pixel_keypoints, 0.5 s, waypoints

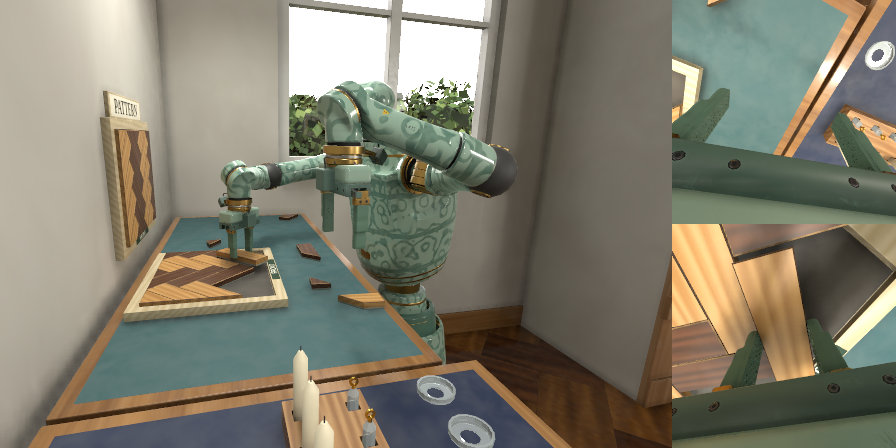R -268 77 1060, -2 97 22, 50 -19 85, 49. L 11 15 662, -2 97 23, 44 21 -87, 110. Base. Camera 378, 3 -97 -23

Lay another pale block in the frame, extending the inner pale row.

R401481498395547502411539494 L507410500 B500500500
